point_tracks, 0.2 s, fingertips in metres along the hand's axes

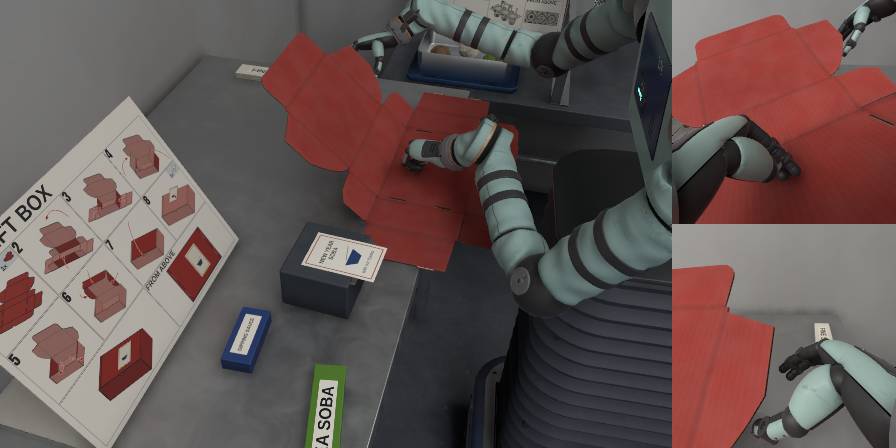R 48 -327 1380, -32 94 -6, -89 -28 35, 57, tips 12 3 104, 18 73 106, 4 73 105. L 164 -118 1246, -2 31 95, 96 28 -7, 0, tips 10 -55 95, 17 -33 101, 4 -37 97. Base. Camera 1556, -1 -75 -67
0: (374.3, 23.1, 1.387)
1: (373.0, 77.4, 1.367)
2: (341.1, 70.3, 1.394)
3 thumb: (0.012, 0.003, 0.104)
4 index: (0.018, 0.073, 0.106)
5 middle: (0.004, 0.073, 0.105)
10: (427.7, 136.9, 1.132)
11: (422.6, 165.0, 1.245)
12: (412.8, 162.2, 1.246)
13 thumb: (0.010, -0.055, 0.095)
14 index: (0.017, -0.033, 0.101)
15 middle: (0.004, -0.037, 0.097)
base: (0.000, 0.000, 0.000)

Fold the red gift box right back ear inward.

0: (373.6, 23.2, 1.400)
1: (370.8, 77.4, 1.383)
2: (340.1, 69.8, 1.411)
3 thumb: (0.013, 0.004, 0.105)
10: (428.0, 141.3, 1.137)
11: (423.2, 168.9, 1.250)
12: (413.4, 166.1, 1.252)
13 thumb: (0.016, -0.070, 0.083)
14 index: (0.016, -0.016, 0.090)
15 middle: (0.003, -0.035, 0.099)
